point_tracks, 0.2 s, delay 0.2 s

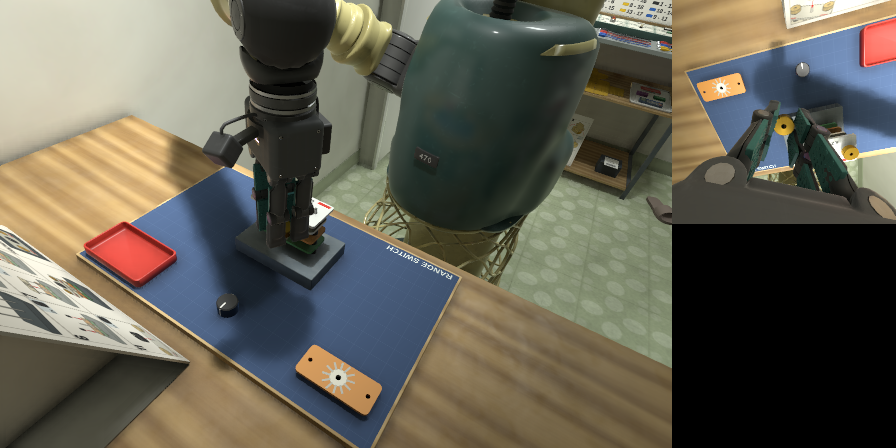R -65 -3 487, -9 75 65, -47 -61 64, 22. Camera 1291, 10 -75 -65
0: (282.0, 131.3, 0.409)
1: (288.2, 231.3, 0.474)
2: (274.8, 210.3, 0.501)

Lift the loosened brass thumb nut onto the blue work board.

0: (261.1, 185.2, 0.407)
1: (258.5, 272.2, 0.477)
2: (267.0, 261.2, 0.491)
